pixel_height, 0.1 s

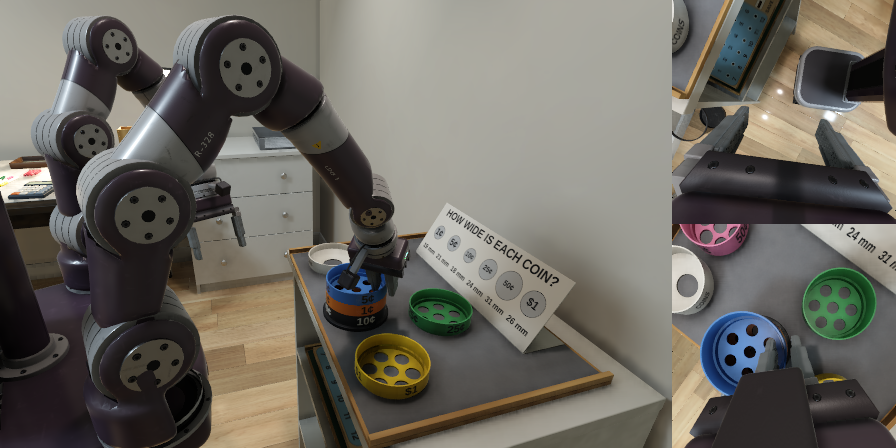R 97 398 637, 20 90 40, 90 -1 -43, 22. L -263 417 822, 23 94 -25, -82 5 -57, 94. Camera 486, 1 40 92, 100 -1 0

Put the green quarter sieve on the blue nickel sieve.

R384281094500500500500
